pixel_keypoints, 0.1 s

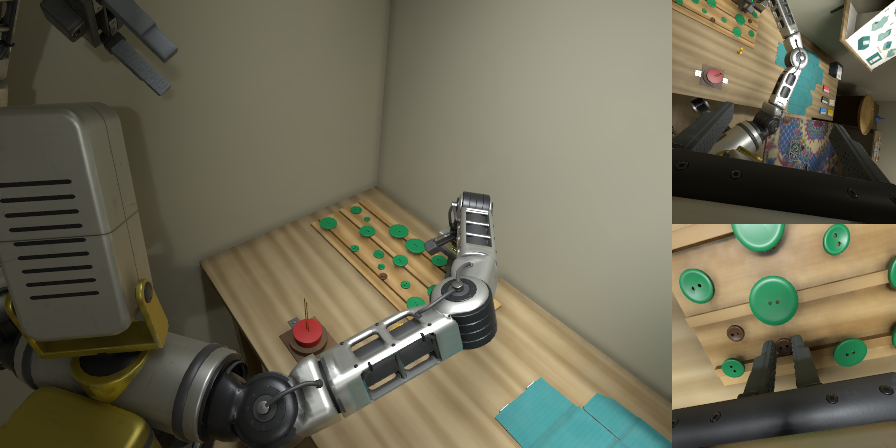R 273 128 967, 0 77 64, -58 -53 62, 19. L -203 -180 484, 68 66 31, 42 -1 -91, 110. Base. Camera 754, 0 -77 -64

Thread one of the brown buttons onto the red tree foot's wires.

R623510469618577474607564470 L234140500 B500500500
